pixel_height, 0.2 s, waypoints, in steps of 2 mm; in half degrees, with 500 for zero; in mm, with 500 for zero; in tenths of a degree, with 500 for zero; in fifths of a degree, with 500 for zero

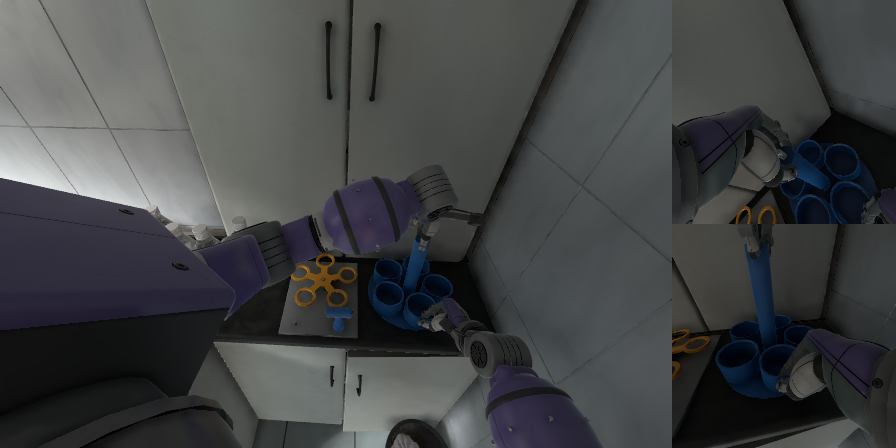R 210 603 353, -49 83 27, 49 0 87, 0, tips 15 42 123, 17 53 125, 6 45 63, -10 43 56. L 202 438 462, 0 100 0, -33 0 -94, 25, tips 18 -26 124, 24 -66 125, 6 -66 125, -10 -42 57. Base. Head 40 40. Camera 1445, 0 64 77, 100 0 0

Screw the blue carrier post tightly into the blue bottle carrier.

R422320421500500500500t510526487i505475488m500500500r500500500 L421240503500511500485t499469488i498518494m500515494r500499500 B501500500
